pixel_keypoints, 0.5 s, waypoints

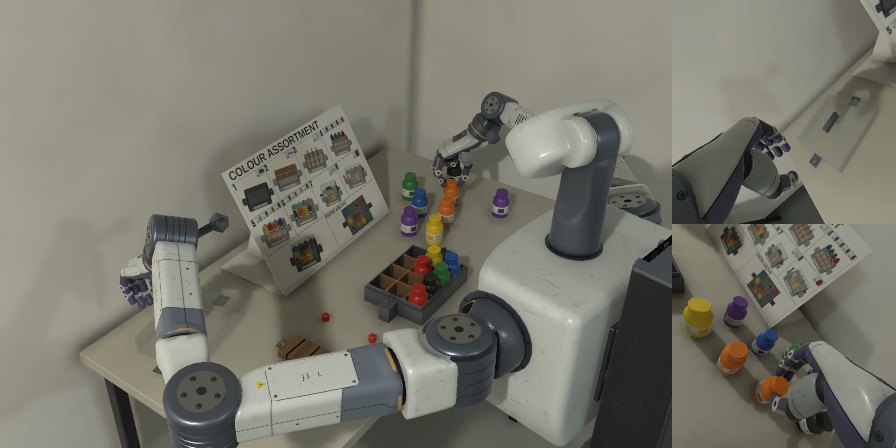R 293 -109 1947, 3 84 55, -99 -5 12, 28, tips 15 25 124, 24 67 125, 6 67 125, -10 40 66, -22 39 60. L -310 138 1370, 2 84 55, 68 39 -62, 30, tips 15 -24 124, 21 -69 126, 4 -69 125, -12 -70 122, -28 -72 109. Base. Camera 1833, -2 -84 -55

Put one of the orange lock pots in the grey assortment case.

R617374501619437502609437501t501512497i499494498m500494498r500500497l500500497 L316532500t500500500i500500500m500501500r500500500l500500500 B500500500
